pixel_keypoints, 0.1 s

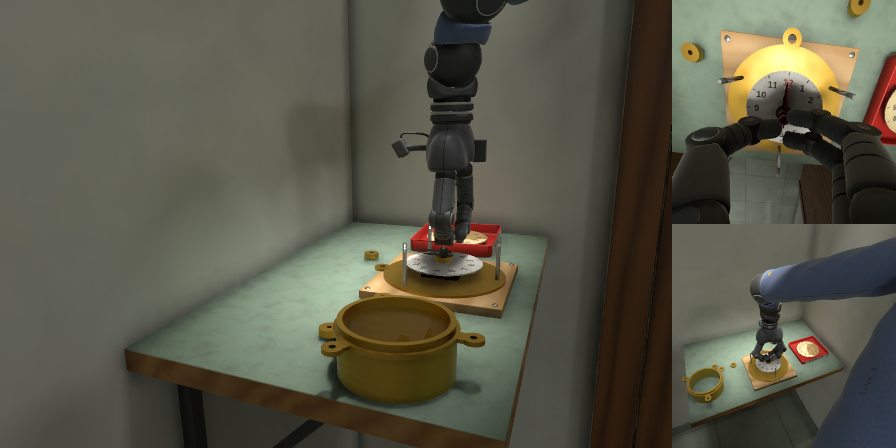R 170 26 760, 3 97 24, 38 -23 90, 2, tips 0 -14 158, 15 13 160, -15 9 159. Base. Camera 279, -3 -97 -23

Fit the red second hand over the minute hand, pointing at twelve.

R613409501609529504611525498t500502499i500497499m500501500 B500500500
